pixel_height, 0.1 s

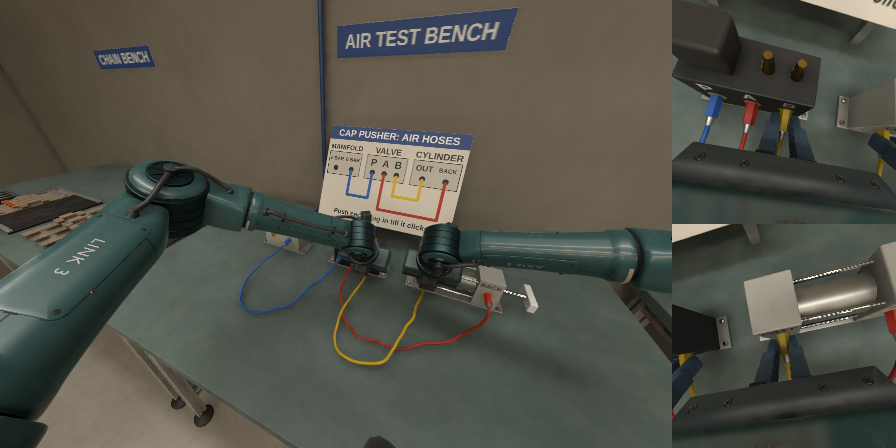R 224 413 404, 21 87 46, 91 0 -41, 14. L 92 416 463, 23 81 54, 91 1 -40, 14. Base. Camera 472, 0 52 85, 100 0 0

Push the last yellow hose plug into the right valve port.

R425280058501500500486 L369264057500500499486 B500500500
